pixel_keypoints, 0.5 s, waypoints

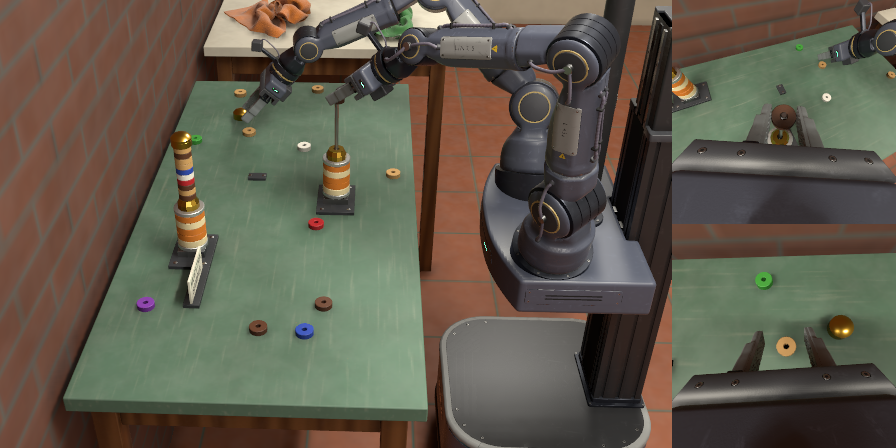R -211 -269 2085, -66 64 40, -4 -56 83, 51. L 4 -256 1723, -68 29 67, 50 -48 72, 31. Base. Camera 1760, 0 -83 -56

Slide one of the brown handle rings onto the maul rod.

R443285504 L539295516501334509496339522 B500500500
